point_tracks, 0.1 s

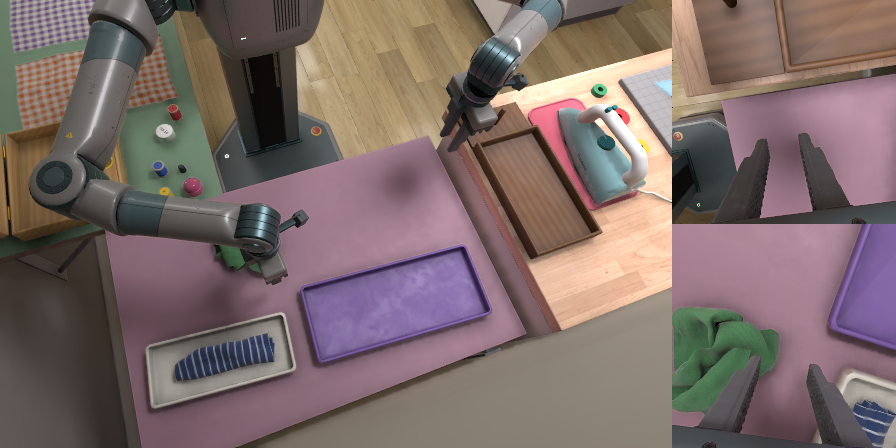R -150 101 951, -6 36 93, 42 85 -31, 52. L 278 -206 1006, -6 36 93, 33 89 -32, 34. Base. Camera 1019, 6 -36 -93
0: (264.7, 251.1, 0.839)
1: (264.1, 253.0, 0.962)
2: (275.7, 280.9, 0.939)
10: (466.5, 108.2, 0.894)
11: (453.4, 147.8, 0.997)
12: (444.3, 129.7, 1.015)
base: (0.000, 0.000, 0.000)

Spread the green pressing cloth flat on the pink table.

0: (271.5, 244.7, 0.866)
1: (270.1, 247.0, 0.989)
2: (281.7, 274.0, 0.967)
10: (466.4, 108.1, 0.894)
11: (453.4, 147.8, 0.997)
12: (444.2, 129.7, 1.015)
